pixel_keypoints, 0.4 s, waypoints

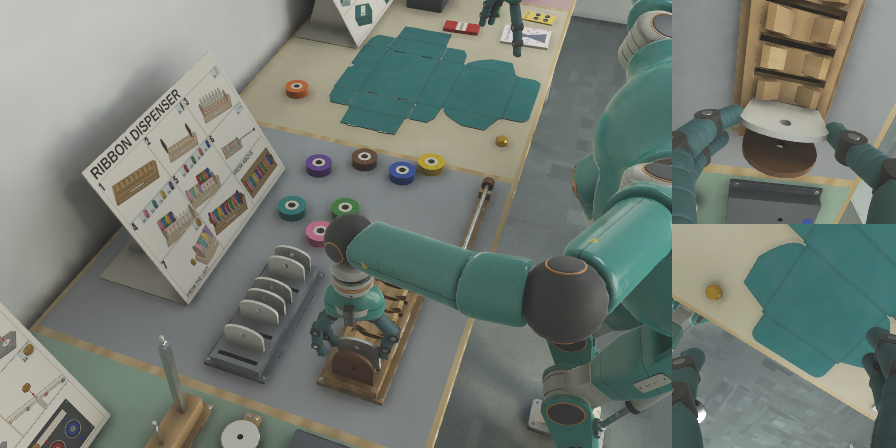R 372 -426 1572, 1 73 68, -29 -65 70, 126, tips 0 -75 146, 12 74 147, -12 74 147. L 34 195 1105, 6 74 67, 97 10 -20, 71, tips 0 41 145, 12 -39 148, -12 -54 147. Base. Camera 1750, -1 -73 -68

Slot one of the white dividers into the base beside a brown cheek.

Rm500500500 L520610502543692505496679501t500487499i500519497m500500500
